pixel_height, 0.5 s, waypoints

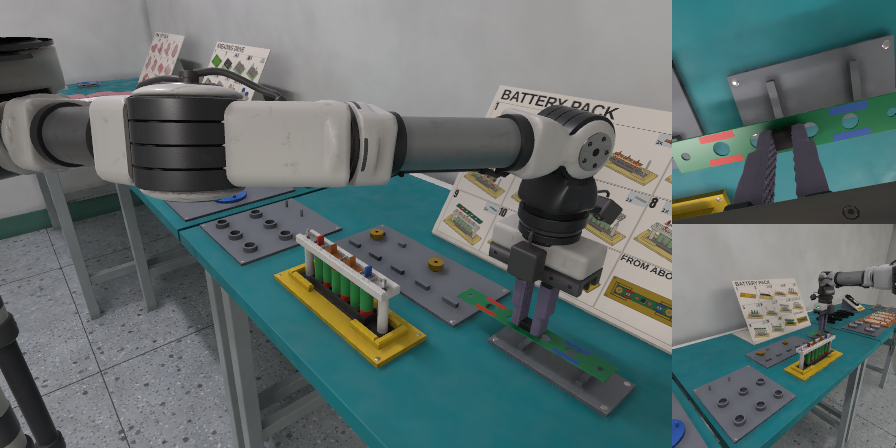R 234 357 445, 1 100 0, 59 -1 -81, 15. Base. Camera 409, -1 45 89, 100 1 0

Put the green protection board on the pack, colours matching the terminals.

R391249108500500501495 B500500500
